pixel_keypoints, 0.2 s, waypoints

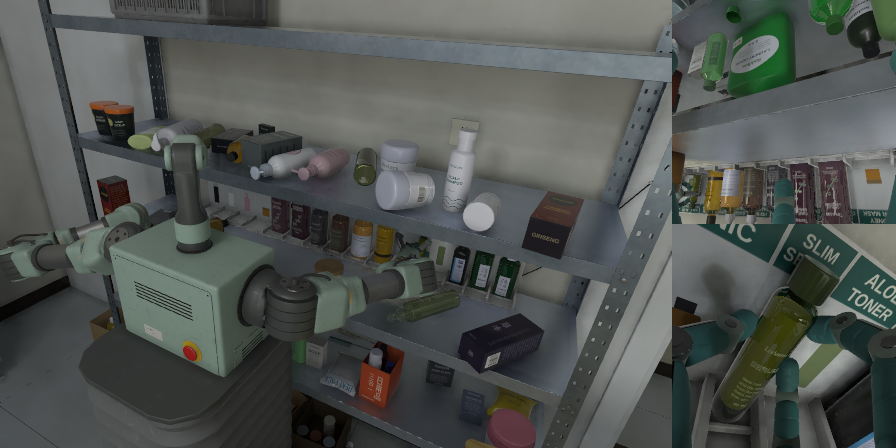R 312 85 1456, 60 -32 73, 80 29 -53, 35, tips 0 -29 147, 20 14 145, -19 14 145. L -511 134 1350, 38 65 66, -86 0 51, 142, tips 0 82 147, 71 -41 147, -71 -41 147. Base. Camera 1766, 5 -90 -44

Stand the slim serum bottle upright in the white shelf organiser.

R570555502581533499591539504t500510497i496493498m505494497 L322525500 B500500500
